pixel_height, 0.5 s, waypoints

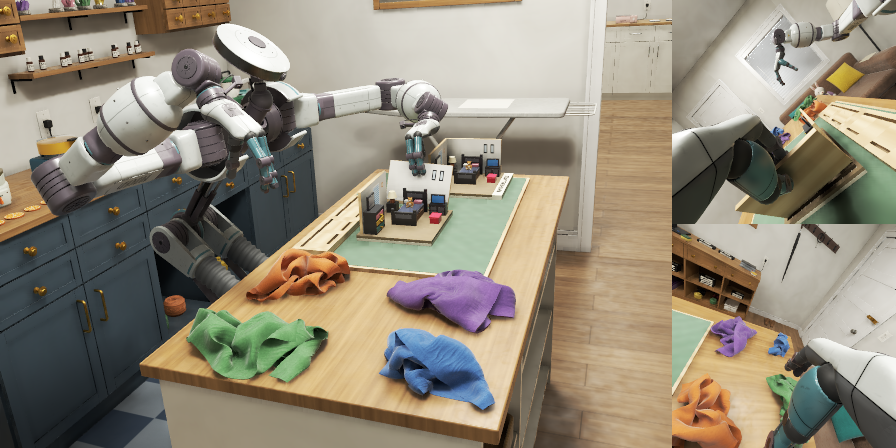R -212 370 1358, 1 100 0, 68 -1 -73, 119, tips 21 -14 152, 30 130 154, 6 130 155. L 212 532 1893, 0 88 -48, 38 45 81, 2, tips 22 -46 153, 33 -69 155, 9 -68 155. Base. Camera 670, -2 34 94, 100 7 0

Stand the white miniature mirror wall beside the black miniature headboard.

R249176300t500500500m500500500 L419171131502500499498t502477491i498511496m499512494 B500500500
